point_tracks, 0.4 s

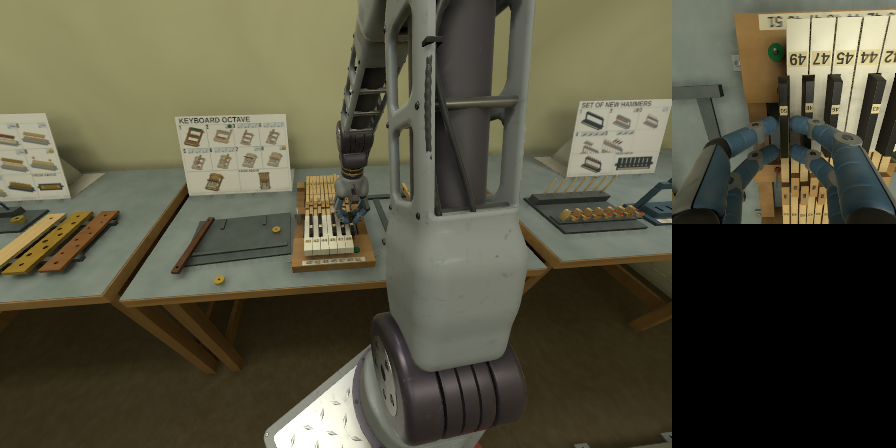R 45 -25 705, 1 73 68, -100 7 -6, 13, tips 18 -14 145, 18 14 146, -18 13 145, -18 -14 146. Base. Head -35 43. Camera 542, 0 -74 -68
0: (350.7, 182.4, 0.624)
1: (354.4, 214.7, 0.706)
2: (344.1, 215.3, 0.704)
3: (0.018, -0.014, 0.145)
4: (0.018, 0.014, 0.146)
5: (-0.018, 0.013, 0.145)
6: (-0.018, -0.014, 0.146)
base: (0.000, 0.000, 0.000)
head: (-0.614, 0.742)

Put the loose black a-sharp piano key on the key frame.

0: (351.5, 177.7, 0.615)
1: (355.4, 210.9, 0.697)
2: (344.4, 211.6, 0.695)
4: (0.018, 0.016, 0.147)
5: (-0.018, 0.019, 0.147)
